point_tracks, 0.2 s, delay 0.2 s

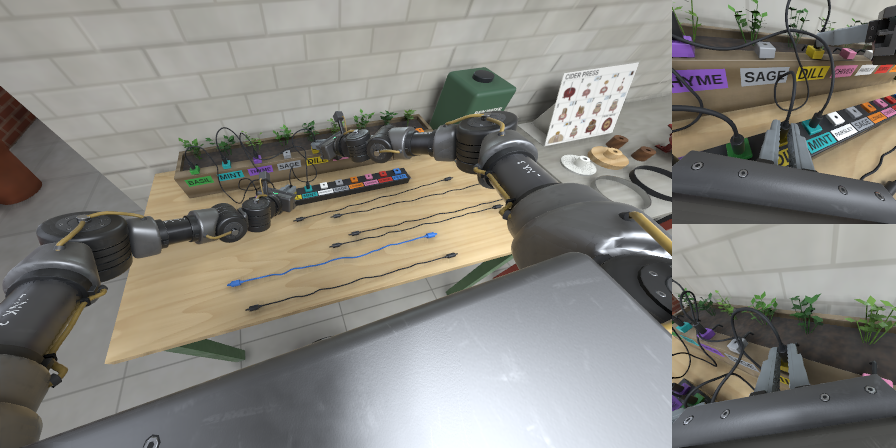R -69 -284 799, -67 -27 69, 68 -61 42, 12. L -159 -123 782, 26 -47 84, 96 24 -17, 12. Base. Camera 633, 0 -57 -82
0: (338.6, 144.4, 0.716)
1: (312.5, 145.4, 0.793)
2: (318.9, 141.4, 0.806)
10: (272.3, 201.4, 0.681)
11: (293.8, 188.9, 0.779)
12: (285.2, 186.9, 0.785)
base: (0.000, 0.000, 0.000)

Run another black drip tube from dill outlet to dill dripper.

0: (338.6, 145.8, 0.721)
1: (313.9, 146.0, 0.800)
2: (317.9, 143.4, 0.808)
10: (272.2, 201.9, 0.684)
11: (292.0, 189.3, 0.784)
12: (286.7, 188.0, 0.787)
